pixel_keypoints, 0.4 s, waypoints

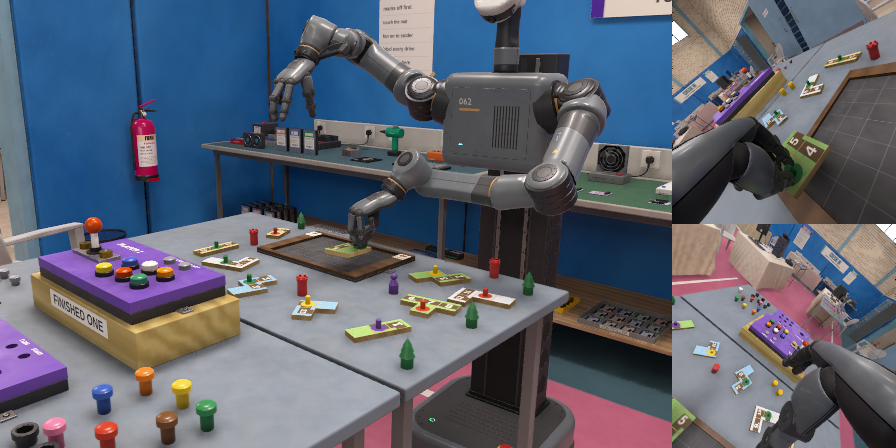R -98 -269 1536, 0 97 25, -64 19 -74, 96, tips 17 -13 122, 29 106 123, 6 107 125, -13 40 67. L 63 42 1562, -11 97 21, 93 3 36, 0, tips 16 -39 124, 25 -59 126, 6 -49 122, -14 -43 56. Base. Camera 511, 0 -97 -25

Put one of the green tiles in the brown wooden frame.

R458260500t500500500i500500500r500500501 L530460511528530512520529513t503489496i499513496m500501499r500501500 B500500500
